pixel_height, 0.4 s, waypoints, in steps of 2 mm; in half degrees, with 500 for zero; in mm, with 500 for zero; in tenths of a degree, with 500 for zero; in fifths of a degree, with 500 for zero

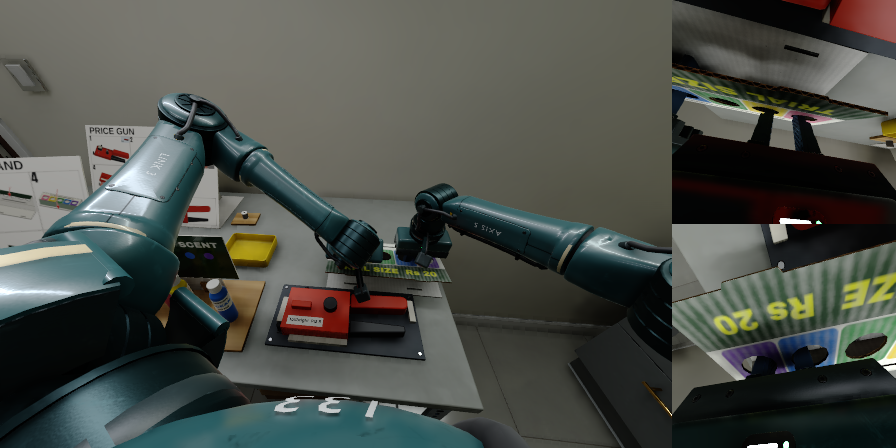R 193 442 375, 1 100 7, -99 0 11, 21. L 45 400 389, 7 76 65, -99 0 11, 26. Base. Head 32 39. Camera 1318, 0 62 78, 100 0 0

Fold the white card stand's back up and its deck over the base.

R412276433497503500491 L354255458499501500499 B500500500
